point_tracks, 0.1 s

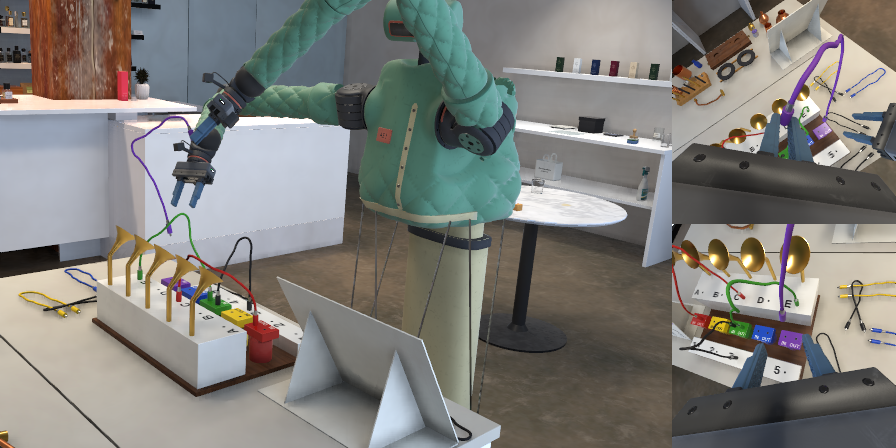R -428 -61 2054, -23 89 -40, -92 -7 37, 50. L -357 -220 1864, -68 73 -10, -2 12 99, 12. Base. Camera 780, 6 -97 -25
0: (195.9, 164.8, 2.102)
1: (193.4, 202.0, 2.040)
2: (172.4, 200.6, 2.067)
10: (227.6, 103.3, 1.876)
11: (196.3, 138.4, 1.880)
12: (194.1, 135.4, 1.848)
base: (0.000, 0.000, 0.000)

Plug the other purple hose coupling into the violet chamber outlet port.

0: (189.5, 174.8, 2.090)
1: (189.0, 212.2, 2.028)
2: (168.1, 212.2, 2.056)
10: (227.5, 103.4, 1.876)
11: (195.7, 137.9, 1.874)
12: (194.4, 136.0, 1.854)
